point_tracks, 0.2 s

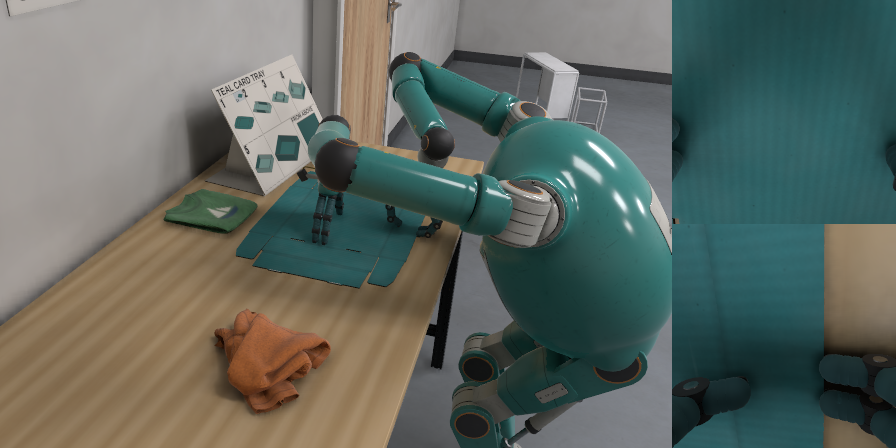R 174 14 1514, -22 82 54, 93 35 -15, 39, tips 0 -28 130, 12 28 132, -12 28 132. L -14 -2 1511, -4 87 49, 31 -45 84, 126, tips 0 75 145, 12 -74 146, -12 -74 146. Base. Camera 1548, 3 -87 -48
0: (421.9, 186.5, 1.450)
1: (396.0, 224.5, 1.519)
2: (419.0, 233.0, 1.510)
3: (0.000, -0.028, 0.130)
4: (0.012, 0.028, 0.132)
5: (-0.012, 0.028, 0.132)
10: (331.2, 176.8, 1.453)
11: (338.5, 209.1, 1.572)
12: (319.2, 236.5, 1.450)
13: (0.000, 0.075, 0.145)
14: (0.012, -0.074, 0.146)
15: (-0.012, -0.074, 0.146)
base: (0.000, 0.000, 0.000)

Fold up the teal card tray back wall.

0: (420.4, 186.1, 1.451)
1: (397.2, 225.0, 1.518)
2: (414.3, 231.5, 1.512)
4: (0.012, 0.022, 0.130)
5: (-0.012, 0.022, 0.130)
10: (331.3, 179.9, 1.456)
11: (338.6, 212.7, 1.572)
12: (320.3, 238.7, 1.457)
13: (0.000, 0.073, 0.146)
14: (0.012, -0.070, 0.148)
15: (-0.012, -0.071, 0.148)
